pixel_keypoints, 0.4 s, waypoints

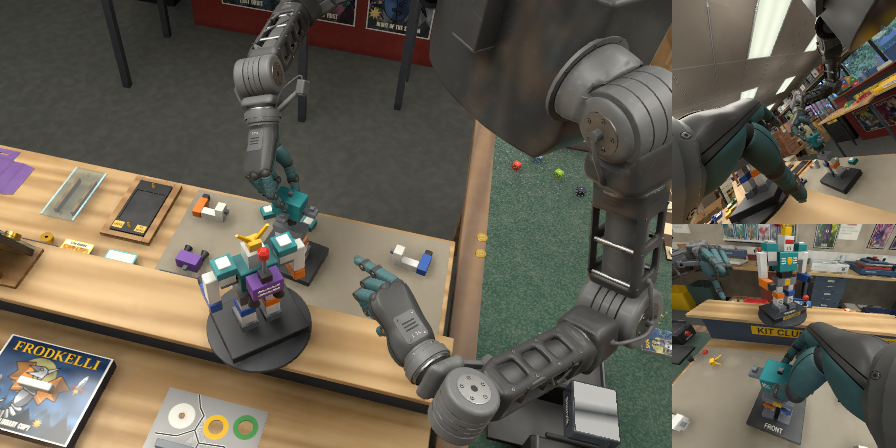R -88 -50 1093, 41 74 54, -40 67 -62, 20, tips 15 22 124, 16 69 125, 7 44 63, -10 42 56. L 53 109 891, -44 -8 90, 31 92 23, 72, tips 15 12 123, 15 -106 124, 6 -43 75, -10 -40 67. Base. Camera 979, 6 -66 -75

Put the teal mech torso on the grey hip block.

R418383504453453498448466508t501518496i501484496m500500500r500499501 L578632500t500500500i500500500m500500499r500500500
